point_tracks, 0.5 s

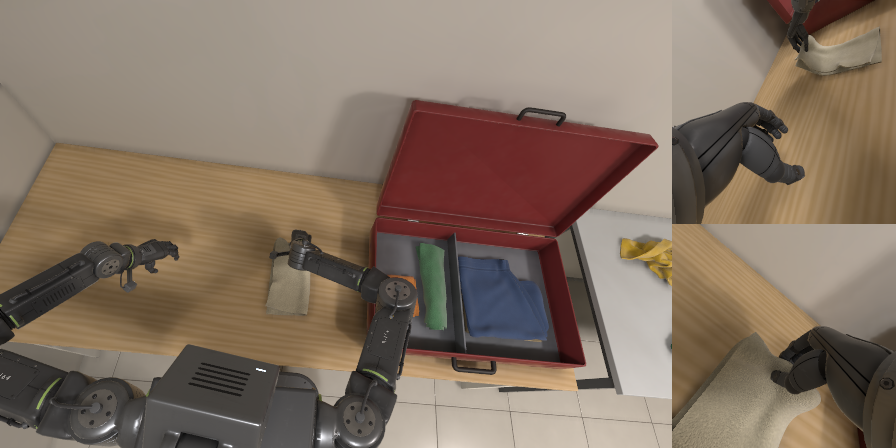R -141 76 1180, -22 43 88, 7 -89 45, 5, tips 16 33 103, 18 51 106, 4 50 106, -11 44 103, -23 45 92. L -495 115 1017, -12 45 89, -71 58 -39, 50, tips 12 -9 104, 18 -71 105, 3 -71 105, -11 -71 102, -22 -70 93. Base. Camera 1965, 12 -44 -89
0: (297.6, 231.1, 1.075)
1: (292.6, 249.1, 1.174)
2: (293.5, 242.3, 1.186)
3: (0.016, 0.033, 0.103)
4: (0.018, 0.051, 0.106)
5: (0.004, 0.050, 0.106)
6: (-0.011, 0.044, 0.103)
7: (-0.023, 0.045, 0.092)
10: (149.5, 246.5, 0.911)
11: (153.0, 270.3, 1.004)
12: (174.8, 255.1, 1.031)
13: (0.012, -0.009, 0.104)
14: (0.018, -0.071, 0.105)
15: (0.003, -0.071, 0.105)
16: (-0.011, -0.071, 0.102)
17: (-0.022, -0.070, 0.093)
base: (0.000, 0.000, 0.000)

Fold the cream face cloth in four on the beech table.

0: (297.4, 231.4, 1.057)
1: (292.6, 249.1, 1.157)
2: (293.2, 243.6, 1.166)
3: (0.014, 0.044, 0.099)
4: (0.017, 0.041, 0.102)
5: (0.004, 0.046, 0.104)
6: (-0.011, 0.044, 0.102)
10: (149.5, 246.5, 0.911)
11: (153.1, 270.2, 1.004)
12: (174.7, 255.1, 1.031)
13: (0.012, -0.008, 0.104)
17: (-0.023, -0.072, 0.092)
